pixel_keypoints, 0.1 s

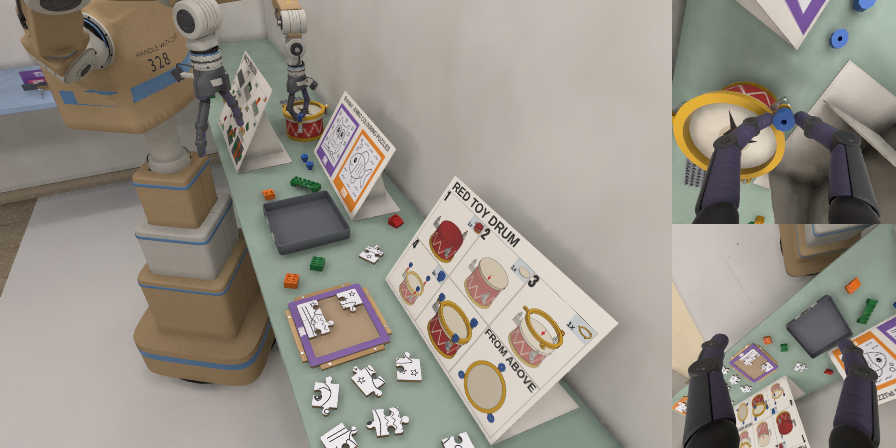R -248 -194 929, 2 78 63, 36 -59 72, 126, tips 0 -74 146, 0 74 147. L -129 -386 1517, 1 78 63, -58 52 -63, 22, tips 0 20 146, 0 -19 147. Base. Camera 765, -2 -78 -63

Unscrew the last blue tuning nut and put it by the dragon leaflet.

R375284500t500500500i500500500 L460287500462339503464334498t500490496i500517493
